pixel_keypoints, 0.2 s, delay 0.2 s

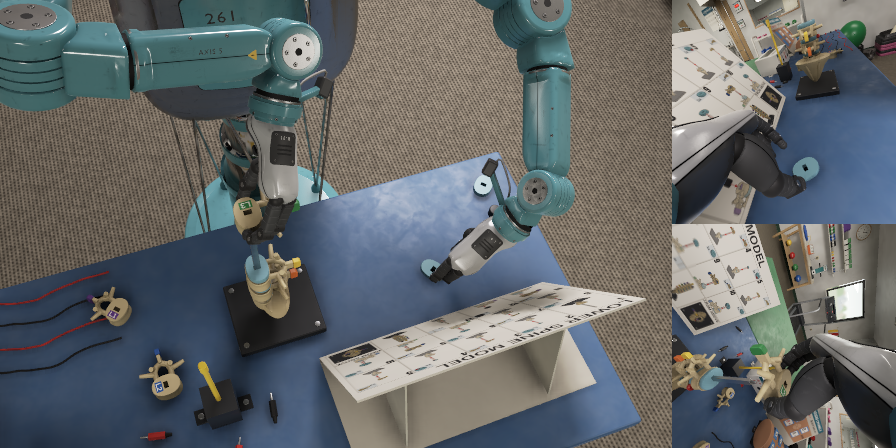R -113 -13 929, -51 55 66, 31 83 -46, 42, tips 15 19 124, 24 76 125, 7 76 125. L 189 67 1218, -28 27 92, 62 -68 39, 32, tips 15 -15 125, 15 -79 125, 6 -43 75. Base. Camera 1151, 1 -48 -87

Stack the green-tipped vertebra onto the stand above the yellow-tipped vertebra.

R455420528412478524419521532t501520496i499489498m500490497 L641532500617539500599575499t500500500i500500500m500500500
